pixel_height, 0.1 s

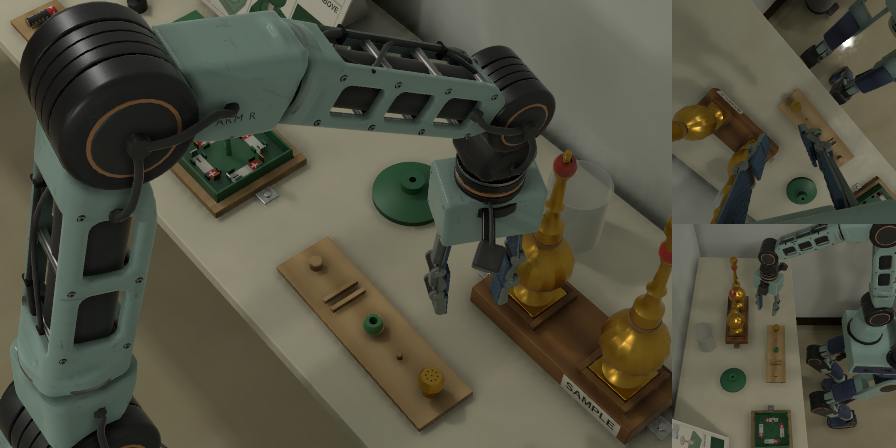R 135 914 627, 0 100 1, -98 0 -19, 52. Base. Camera 1087, 0 79 61, 100 0 0

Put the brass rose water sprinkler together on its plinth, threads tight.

R447325131499467500500 B500500500
